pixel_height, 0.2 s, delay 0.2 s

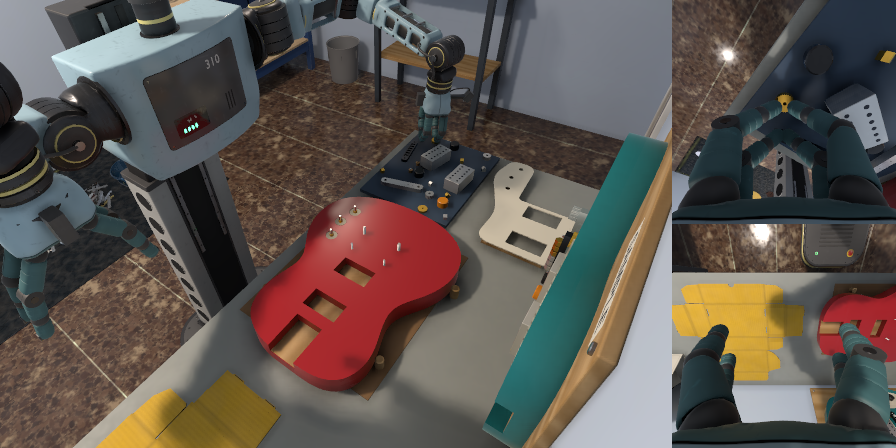R -304 363 298, 0 100 0, 60 0 80, 112, tips 19 -66 131, 19 66 131, -19 66 131, -19 -66 131. L 199 650 962, -8 100 0, 5 0 -100, 4, tips 19 11 130, 19 -10 129, -19 -7 131, -19 4 131. Base. Camera 684, -5 71 71, 100 7 0

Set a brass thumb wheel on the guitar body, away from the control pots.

R090277321500500500500t500500500i500500500m500500500r500500500 L425137081500452500496t500493497i500511495m500515492r500484492 B500500500
